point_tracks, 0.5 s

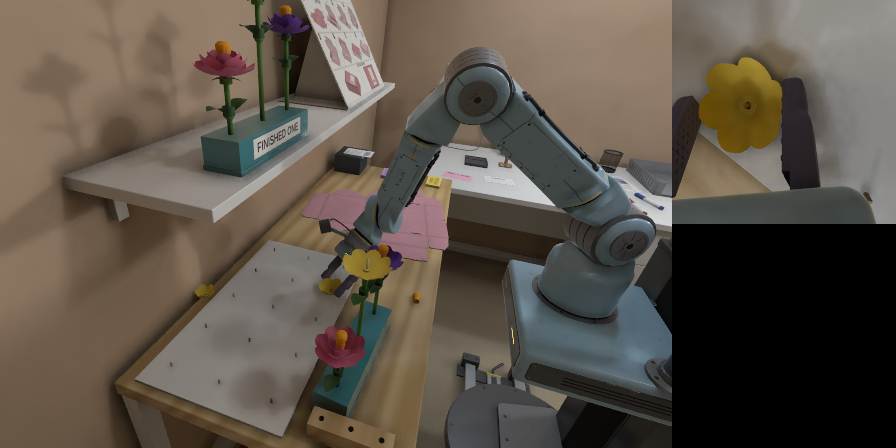R -19 119 818, -67 74 5, -45 -46 77, 54. Base. Camera 535, 6 -87 -50
0: (361.9, 236.4, 0.812)
1: (333.9, 284.4, 0.790)
2: (320.0, 266.0, 0.846)
base: (0.000, 0.000, 0.000)

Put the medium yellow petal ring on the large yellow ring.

0: (362.4, 230.5, 0.803)
1: (333.9, 278.8, 0.783)
2: (320.2, 260.5, 0.839)
